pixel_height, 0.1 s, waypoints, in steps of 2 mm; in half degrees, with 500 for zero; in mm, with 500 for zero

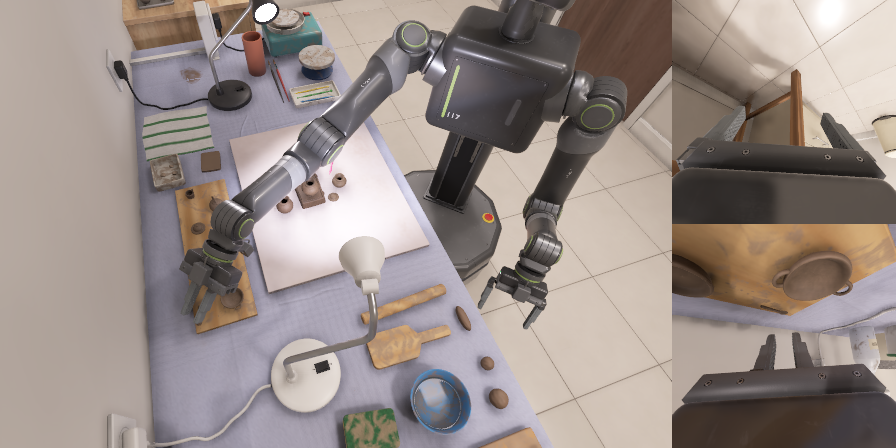R -279 751 271, -41 60 -68, 86 0 -52, 23. L 457 965 350, -23 87 -45, 89 0 -45, 110. Camera 1558, 1 84 55, 100 -1 0

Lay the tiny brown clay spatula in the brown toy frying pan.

R195315396500500500497 L503313297
